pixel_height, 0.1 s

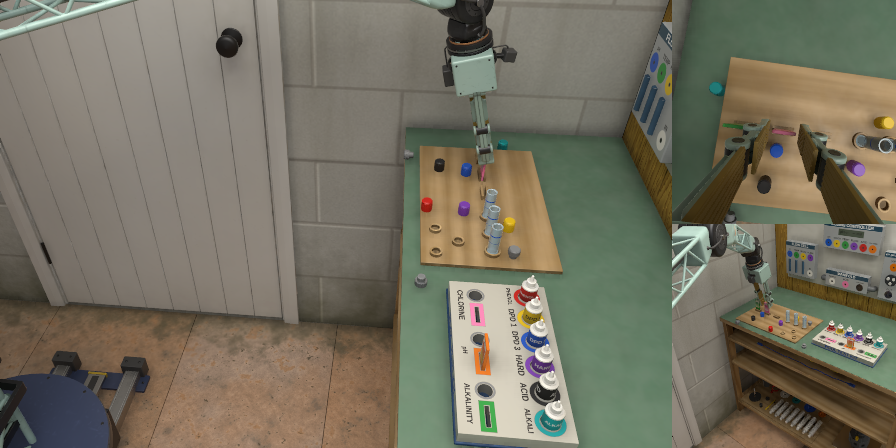R 325 733 1144, 26 97 -3, -11 0 -99, 44. Camera 821, 0 64 77, 100 0 0

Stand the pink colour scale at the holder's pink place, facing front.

R483147086500500500500
